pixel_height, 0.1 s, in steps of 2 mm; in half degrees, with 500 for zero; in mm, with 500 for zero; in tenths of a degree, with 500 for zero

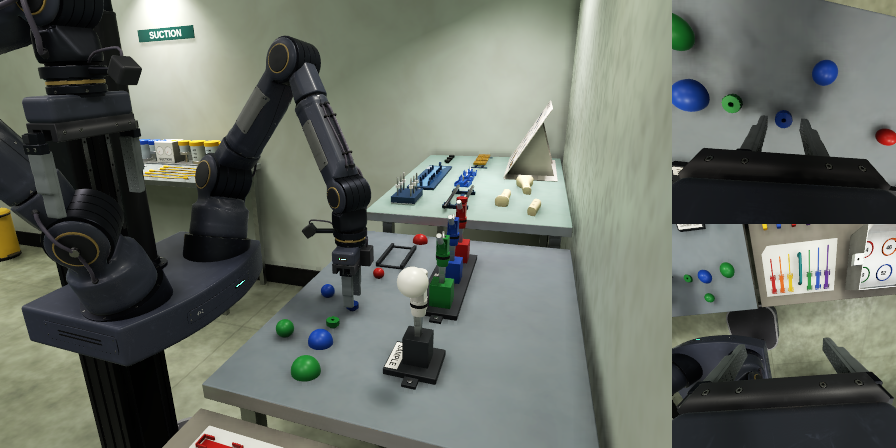R -301 135 566, 0 100 0, -39 0 -92, 110. L 15 460 904, 0 100 0, 31 0 95, 46. Base. Camera 1294, -1 31 95, 100 4 0

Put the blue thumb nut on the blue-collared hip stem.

R098193579500500500500 L352299412500500500460
